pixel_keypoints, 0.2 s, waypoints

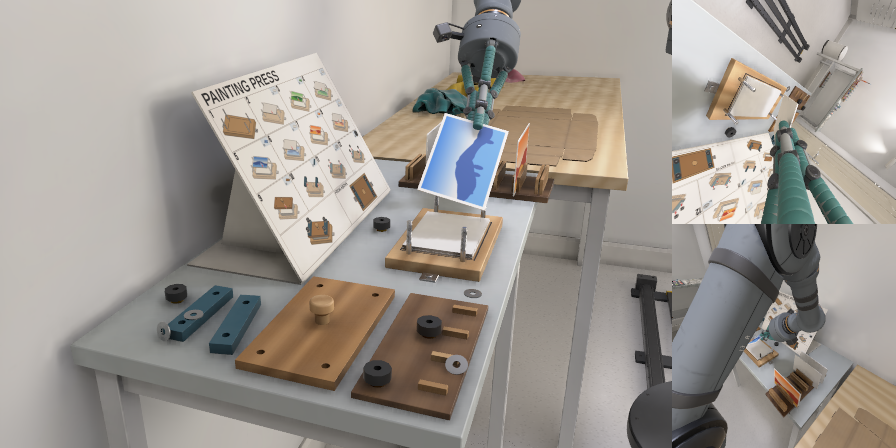R 227 -158 1024, -22 88 -43, 84 -6 -55, 5. Base. Camera 416, -2 -93 -37

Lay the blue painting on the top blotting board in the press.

R623306470615404473625399473 B500501500
